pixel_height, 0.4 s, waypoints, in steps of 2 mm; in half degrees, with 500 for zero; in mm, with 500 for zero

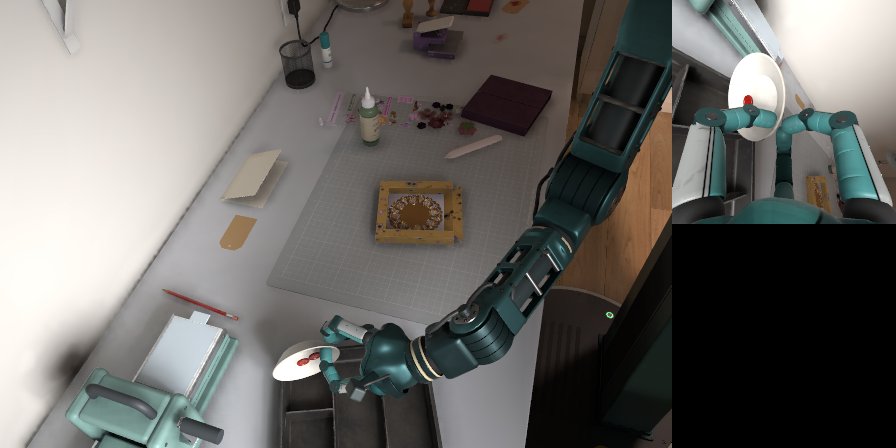R -95 740 410, -83 26 49, 34 -47 82, 5, tips 0 -18 138, 6 3 134, -7 4 134. Camera 1596, -8 75 65, 99 11 0

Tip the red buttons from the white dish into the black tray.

R329348428525500508495t500517488i483490484m512493487
